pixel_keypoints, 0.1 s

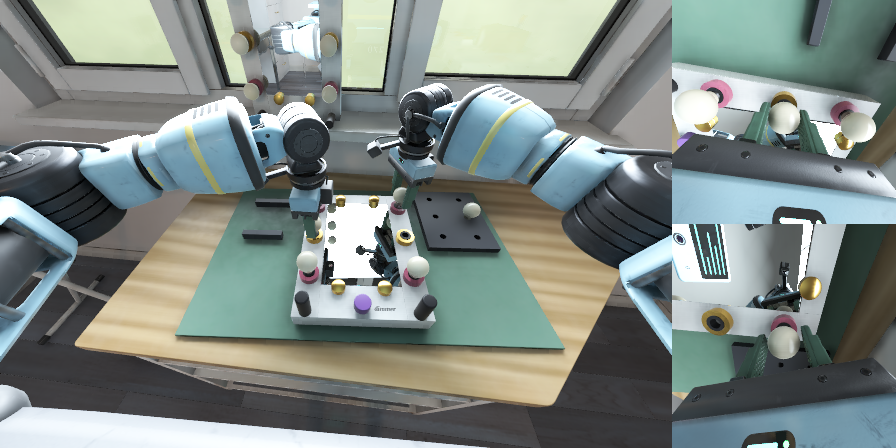R 162 -68 558, 1 68 74, -30 -70 65, 47. L -51 2 496, 0 68 74, 9 -73 67, 39. Base. Camera 459, 0 -67 -74

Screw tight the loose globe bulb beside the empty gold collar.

R575393499575468509553449491 L471434502482490492469512512 B500500500
